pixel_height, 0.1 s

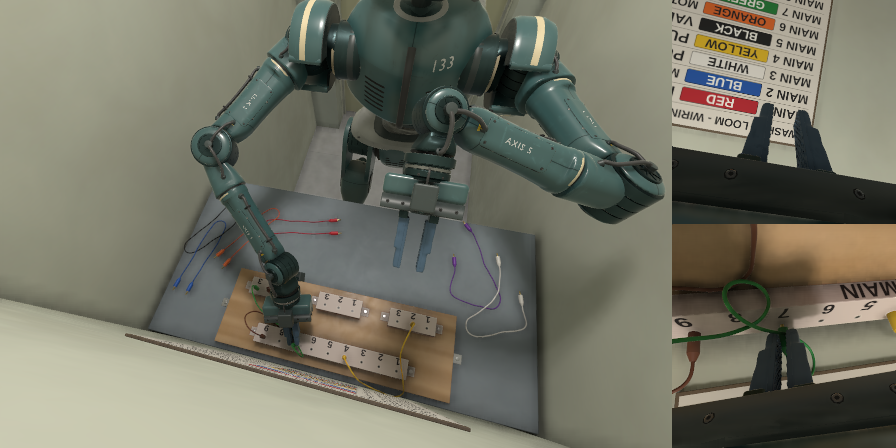R -161 844 87, 2 77 -64, 100 -1 2, 7. L 78 454 155, -19 56 -80, 97 -1 -24, 22. Base. Camera 906, -6 90 43, 100 6 0

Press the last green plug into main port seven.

R293337037506501501493 L408259451 B500500500
